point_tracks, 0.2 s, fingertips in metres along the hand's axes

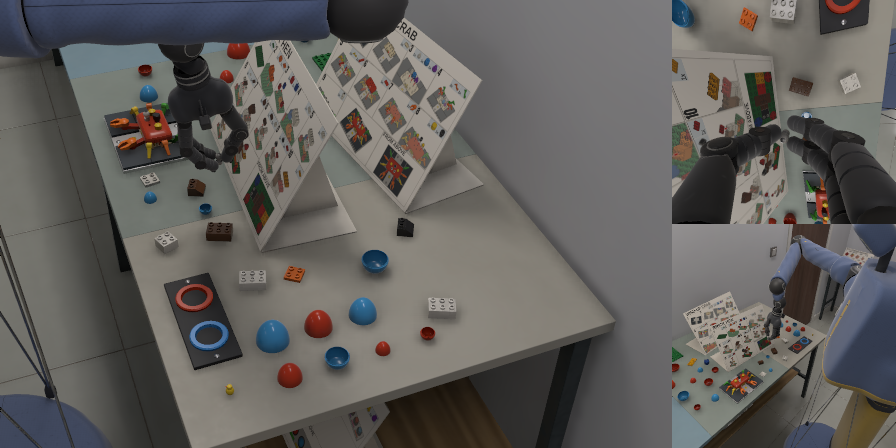R -217 -127 1725, 14 67 73, -97 22 -2, 6, tips 0 -15 177, 15 13 178, -15 14 178. Base. Camera 1999, 1 -75 -66
0: (201.3, 104.5, 1.637)
1: (224.2, 152.4, 1.725)
2: (210.3, 155.5, 1.725)
3 thumb: (0.000, -0.015, 0.177)
4 index: (0.015, 0.013, 0.178)
5 middle: (-0.015, 0.014, 0.178)
base: (0.000, 0.000, 0.000)

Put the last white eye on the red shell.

0: (185.6, 90.8, 1.671)
1: (206.6, 139.0, 1.759)
2: (194.4, 141.5, 1.758)
3 thumb: (0.000, -0.013, 0.176)
5 middle: (-0.015, 0.012, 0.177)
